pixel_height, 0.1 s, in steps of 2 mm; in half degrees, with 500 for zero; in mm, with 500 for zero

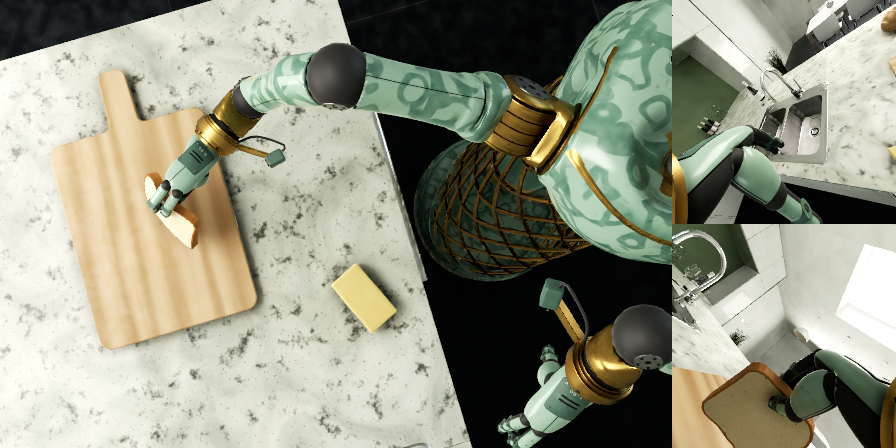R -238 1017 84, -49 73 -48, -51 -68 -52, 4, tips 13 32 104, 18 48 104, 3 50 105. L 217 809 -142, 0 100 0, 48 0 88, 81, tips 13 10 103, 18 -89 104, 3 -89 105. Camera 2053, 0 100 6, 100 0 0

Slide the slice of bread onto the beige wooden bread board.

R137211518498518502498t500501499i500499500m500500500 L528391622
